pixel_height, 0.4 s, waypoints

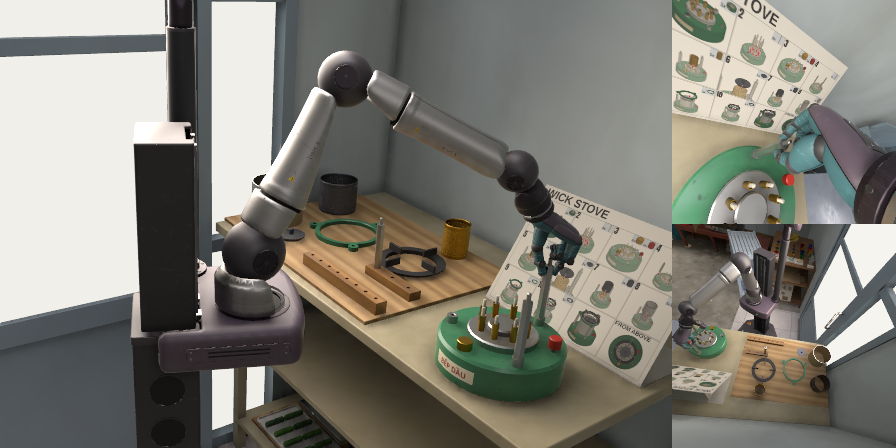R 456 583 1293, -1 100 0, 98 1 21, 3, tips 15 34 124, 16 60 125, 6 44 68, -10 41 61, -21 40 55. Base. Camera 776, 2 37 93, 100 -6 0

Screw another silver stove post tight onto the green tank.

R548268194499604499497t503520493i503481492m500500496r500501496l500501497 B500500500
